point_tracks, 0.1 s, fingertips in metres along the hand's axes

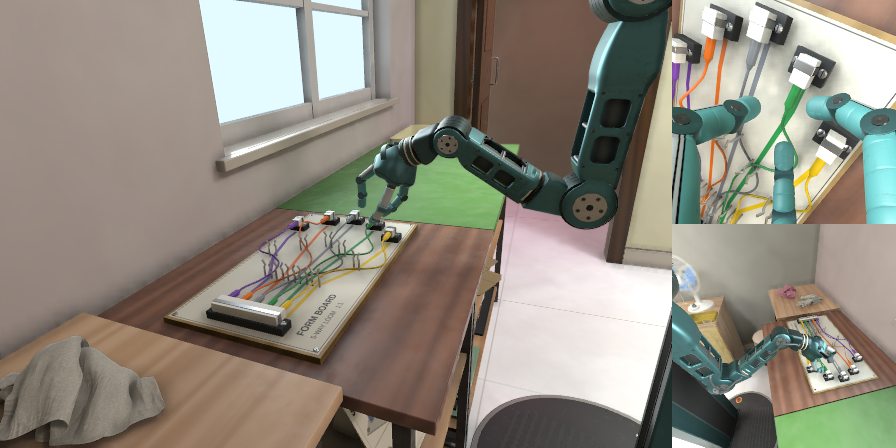R 86 -31 946, -35 76 55, 76 58 -31, 44, tips 0 -31 152, 26 15 152, -26 15 152. Base. Camera 400, -7 -93 -37
0: (396.0, 164.8, 0.880)
1: (362.1, 201.3, 0.956)
2: (384.4, 217.3, 0.936)
3 thumb: (0.000, -0.031, 0.152)
4 index: (0.026, 0.015, 0.152)
5 middle: (-0.026, 0.015, 0.152)
base: (0.000, 0.000, 0.000)

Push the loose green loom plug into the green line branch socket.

0: (400.2, 143.5, 0.859)
1: (365.0, 182.4, 0.935)
2: (388.5, 198.8, 0.915)
4 index: (0.027, 0.015, 0.152)
